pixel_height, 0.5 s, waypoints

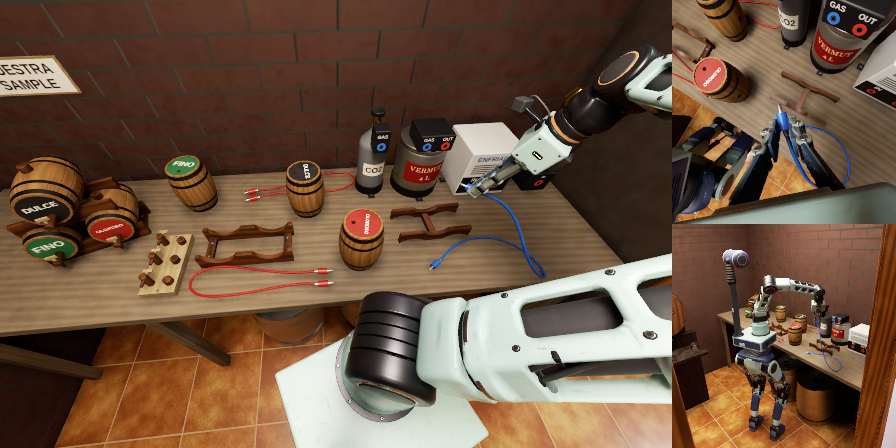R 334 415 441, -28 93 24, 64 0 77, 16. Base. Head -26 52. Camera 700, 0 78 62, 100 0 0

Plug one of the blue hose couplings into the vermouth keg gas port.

R448159269500562500484 B500500500 E501500
